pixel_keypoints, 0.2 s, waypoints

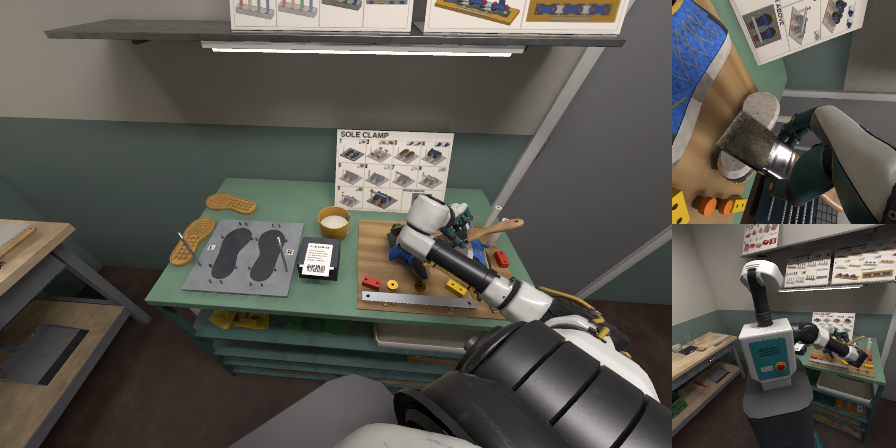R 352 33 699, 67 63 38, 28 -69 66, 45, tips 16 16 124, 24 76 125, 6 76 125, -10 43 56, -22 41 51. Base. Head -30 45. Camera 670, 0 -70 -71

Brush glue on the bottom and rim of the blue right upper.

R595470565616519570616501553t502531492i498484496m500484495r500500500l500500500 B500500500 E501500
